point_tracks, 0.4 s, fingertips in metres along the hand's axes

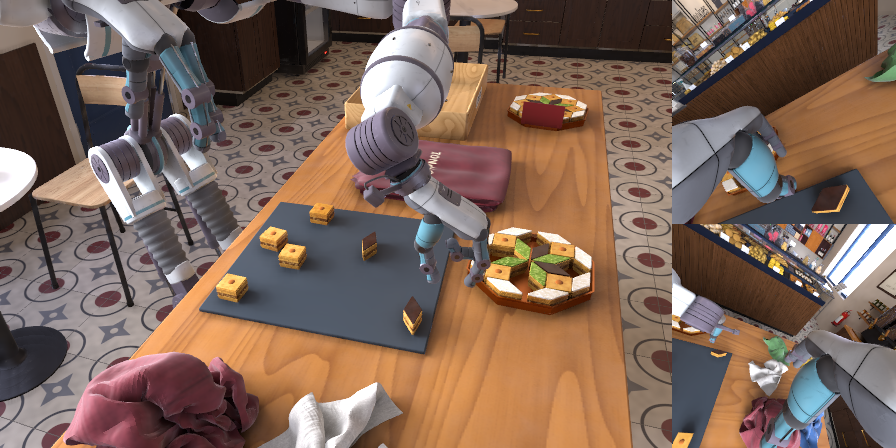R -198 -127 668, 5 84 54, 79 30 -53, 119, tips 21 -14 152, 30 130 154, 6 130 155. L 189 83 908, 6 84 54, -98 -6 20, 21, tips 21 -29 153, 23 -87 155, 9 -55 93. Base. Camera 652, -5 -84 -54
0: (146.0, 11.9, 0.603)
1: (133.9, 105.8, 0.704)
2: (208.2, 128.9, 0.631)
3 thumb: (0.021, -0.014, 0.152)
4 index: (0.030, 0.130, 0.154)
5 middle: (0.006, 0.130, 0.155)
10: (456.1, 211.0, 0.843)
11: (438.7, 272.9, 0.912)
12: (464.6, 275.0, 0.903)
13 thumb: (0.021, -0.029, 0.153)
14 index: (0.023, -0.087, 0.155)
15 middle: (0.009, -0.055, 0.093)
base: (0.000, 0.000, 0.000)

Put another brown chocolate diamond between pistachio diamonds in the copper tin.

0: (146.1, 12.1, 0.603)
1: (134.1, 106.0, 0.705)
2: (208.2, 129.1, 0.631)
10: (416.7, 227.0, 0.830)
11: (402.2, 286.9, 0.902)
12: (427.0, 292.8, 0.887)
14 index: (0.023, -0.086, 0.155)
